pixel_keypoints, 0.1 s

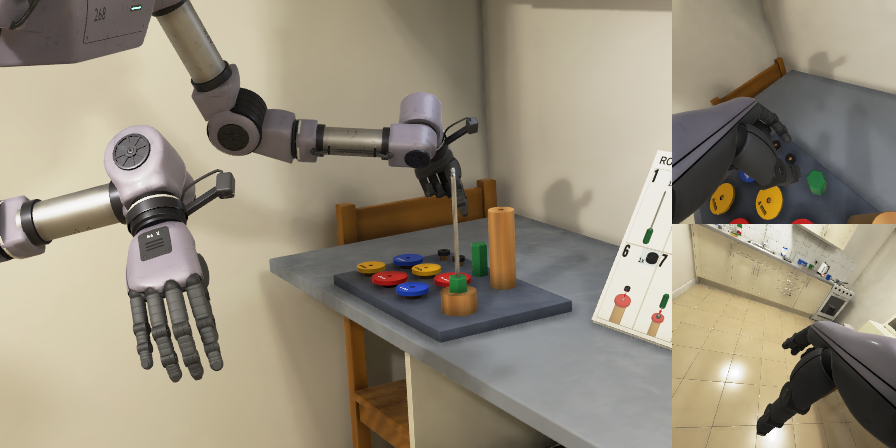R -135 129 1173, 30 94 16, 6 15 -99, 96, tips 15 -12 123, 26 105 124, 5 106 125, -16 106 122, -40 102 103. L 233 -34 2080, 38 91 19, 0 20 -98, 21, tips 15 -19 124, 22 -68 125, 5 -43 74, -11 -40 66, -27 -37 59. Base. Camera 623, -7 -97 -24

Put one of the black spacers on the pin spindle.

R335522500374662500368704500 L588405521615493523612487520t500498500i500498500m500499500r500500499l500499500 B500500500
